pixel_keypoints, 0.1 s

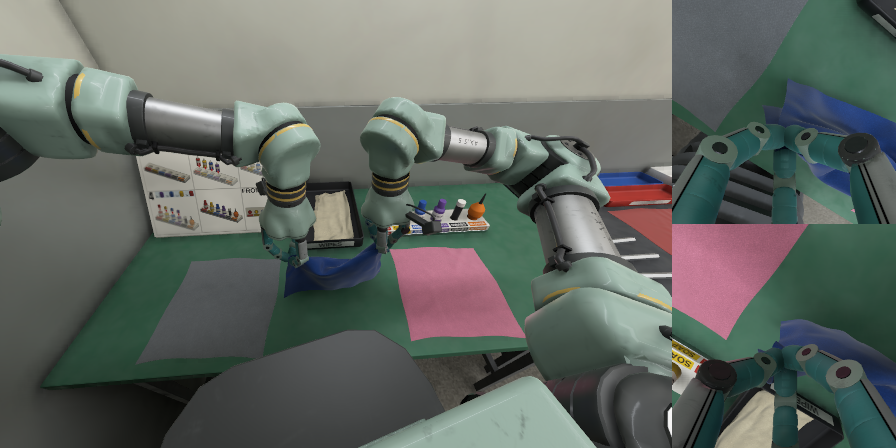R 103 43 480, 9 71 70, -98 18 -5, 0, tips 0 -6 147, 6 1 147, -6 5 146. L -94 65 456, -11 73 68, 35 -61 71, 0, tips 0 7 144, 5 -2 145, -10 -5 144. Base. Head -17 43. Camera 506, 0 -73 -68

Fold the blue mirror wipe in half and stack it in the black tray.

R552454488559518493534525487t500526482i467484470m531481472 L450470483455535485450546485t500493497i487507492m512506493 B500500500 E500500
